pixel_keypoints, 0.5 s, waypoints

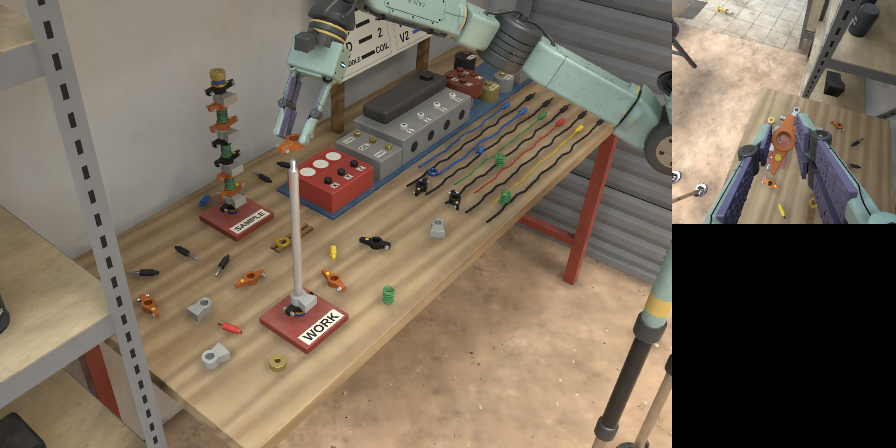R -66 -151 1102, -32 95 6, -90 -32 30, 27. Base. Camera 1674, 0 -79 -61

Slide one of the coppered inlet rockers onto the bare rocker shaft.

R481412593471515589450504586 B500500500
